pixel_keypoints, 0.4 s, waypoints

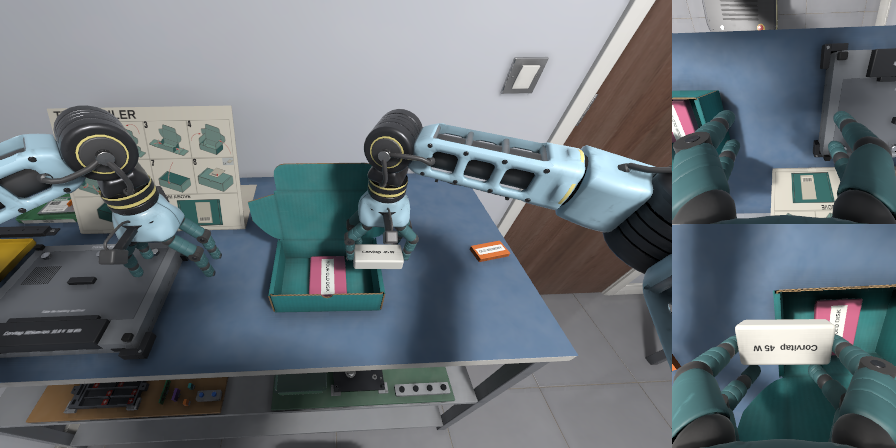R 80 44 531, 1 71 70, -100 0 1, 85, tips 19 -49 130, 19 52 131, -19 36 131, -19 -35 131. L -271 64 470, 0 70 71, -100 0 0, 103, tips 19 60 131, 19 -59 131, -19 -59 132, -19 60 131. Base. Head 0 45. Camera 1378, 0 -71 -71

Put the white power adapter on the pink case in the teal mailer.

R491463520516533520469533517t500511500i500483501m500498500r500502500 L305476500306554500375554500t500500500i500500500m500500500r500501501 B500500500 E499500
